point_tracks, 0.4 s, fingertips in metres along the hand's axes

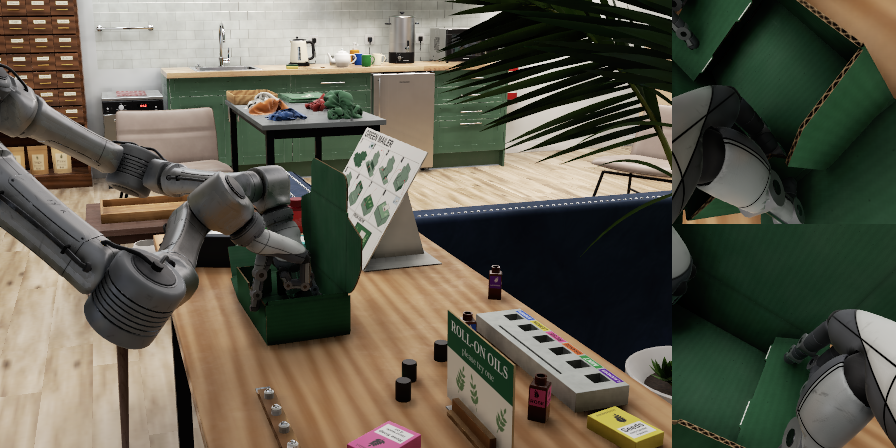R -88 134 1451, 4 94 33, 96 -12 24, 71, tips 9 -10 133, 21 109 136, 7 47 80, -11 44 71. L -91 145 1659, 15 85 50, -32 -44 84, 0, tips 18 -38 121, 21 -53 119, 7 -49 68, -11 -47 60. Base. Camera 571, -1 -97 -26
0: (282.4, 234.9, 1.411)
1: (261.4, 300.7, 1.440)
2: (310.8, 293.5, 1.461)
3 thumb: (0.009, -0.010, 0.133)
4 index: (0.021, 0.109, 0.136)
5 middle: (0.007, 0.047, 0.080)
6 ring: (-0.011, 0.044, 0.071)
10: (280.1, 244.6, 1.599)
11: (289.5, 290.8, 1.668)
12: (292.1, 295.7, 1.651)
13 thumb: (0.018, -0.038, 0.121)
14 index: (0.021, -0.053, 0.119)
15 middle: (0.007, -0.049, 0.068)
16 ring: (-0.011, -0.047, 0.060)
base: (0.000, 0.000, 0.000)

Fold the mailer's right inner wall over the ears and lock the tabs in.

0: (286.2, 236.2, 1.408)
1: (263.1, 302.7, 1.429)
2: (310.6, 296.3, 1.459)
3 thumb: (0.010, -0.007, 0.133)
4 index: (0.018, 0.109, 0.136)
6 ring: (-0.011, 0.043, 0.071)
10: (279.9, 252.2, 1.606)
11: (288.8, 297.9, 1.675)
12: (291.4, 303.0, 1.657)
13 thumb: (0.021, -0.066, 0.110)
14 index: (0.023, -0.038, 0.111)
15 middle: (0.007, -0.049, 0.067)
